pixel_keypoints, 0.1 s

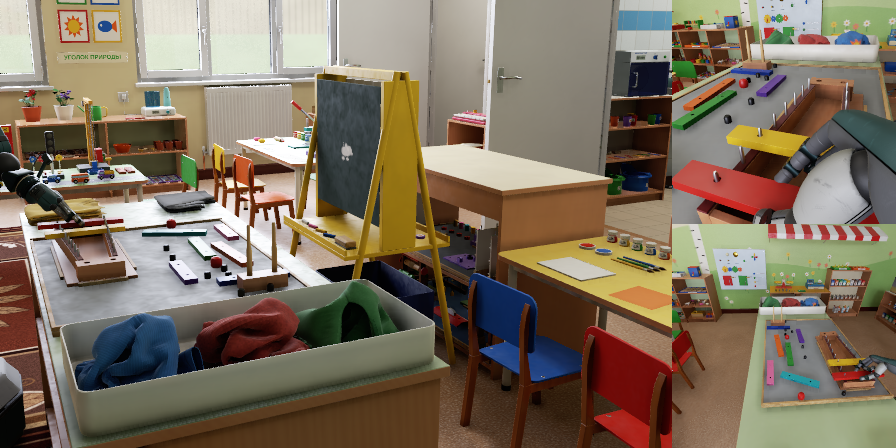R -665 -9 1910, 63 62 47, 45 20 -87, 15, tips 15 26 124, 15 67 125, 7 45 62. Base. Camera 534, 0 -97 -25

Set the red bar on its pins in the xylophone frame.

R206450500243492497245495503t501504500i500496499m500500500 B500500500
